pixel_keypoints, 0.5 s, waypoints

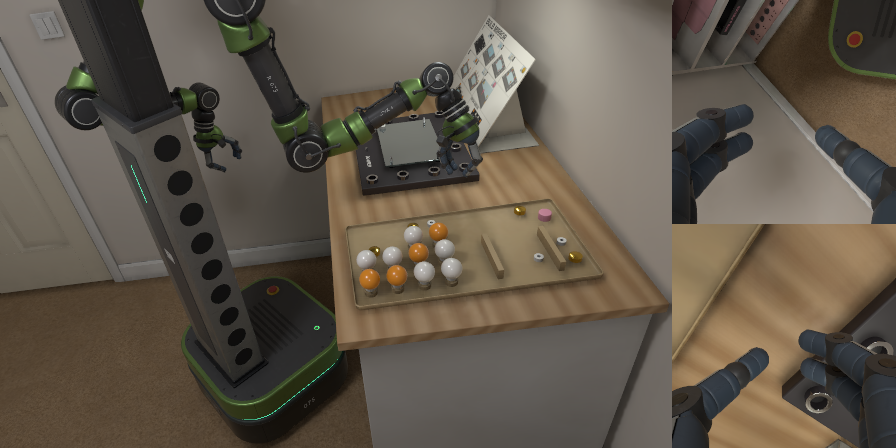R 312 -139 1285, 11 78 62, -75 -34 57, 22, tips 0 -20 146, 12 19 147, -12 19 147. L -351 -207 1667, 41 54 74, -65 74 -19, 46, tips 0 32 145, 12 -31 147, -12 -30 147. Base. Camera 1594, -12 -79 -61

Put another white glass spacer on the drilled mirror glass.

R684409364683484369673472374t500500500i500500499m500500499 L372369500385418499401392500t500501500i500500500m500500500
